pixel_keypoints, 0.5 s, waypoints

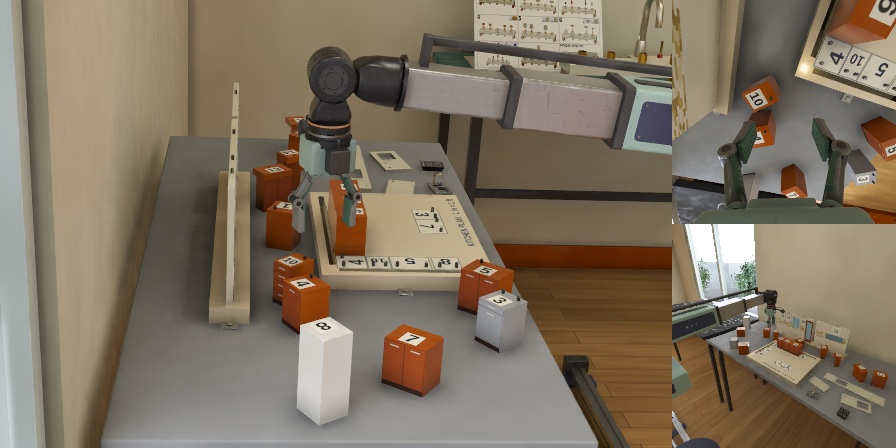R -18 -4 1656, -5 93 37, 91 -11 40, 70. Camera 717, 5 -93 -37

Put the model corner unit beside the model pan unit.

R474431460445556456496539465
